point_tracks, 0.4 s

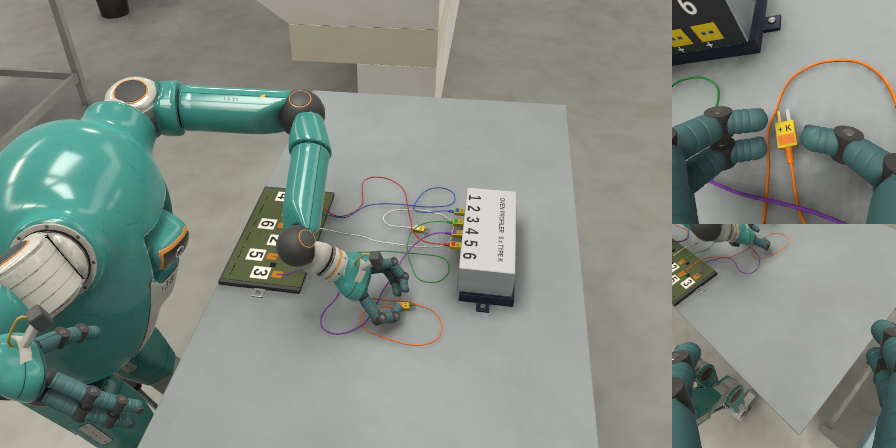R -284 182 839, 67 21 71, 53 54 -65, 126, tips 0 -75 146, 12 74 147, -12 74 147. L 124 143 1249, 81 45 37, -18 80 -57, 22, tips 0 20 129, 12 -19 130, -12 -19 130. Base. Camera 923, -5 -78 -63
0: (7.8, 364.4, 0.753)
1: (88.7, 332.0, 0.886)
2: (125.4, 412.5, 0.791)
3: (0.000, -0.075, 0.146)
4: (0.012, 0.074, 0.147)
5: (-0.012, 0.074, 0.147)
10: (349.6, 272.9, 1.205)
11: (400.5, 310.2, 1.237)
12: (403.5, 290.4, 1.261)
13: (0.000, 0.020, 0.129)
14: (0.012, -0.019, 0.130)
15: (-0.012, -0.019, 0.130)
base: (0.000, 0.000, 0.000)

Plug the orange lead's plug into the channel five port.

0: (7.7, 364.5, 0.753)
1: (88.6, 332.1, 0.886)
2: (125.3, 412.6, 0.791)
10: (350.3, 278.0, 1.213)
11: (401.0, 314.7, 1.245)
12: (403.8, 295.0, 1.269)
13: (0.000, 0.020, 0.130)
